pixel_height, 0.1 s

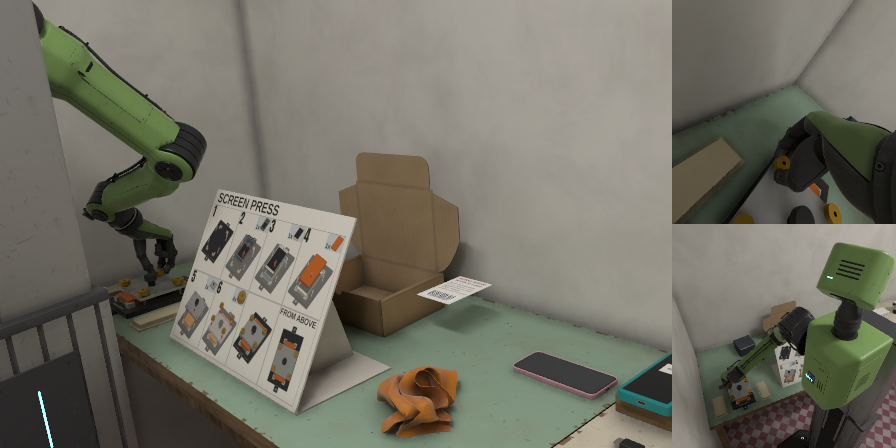R -466 479 1533, 1 100 2, 61 -2 79, 15, tips 14 32 124, 25 60 125, 6 64 125, -10 43 56. Base. Camera 528, -3 26 97, 99 10 0

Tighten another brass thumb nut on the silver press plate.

R158269049500509499486t504525490i496488495m499485493 B500500500
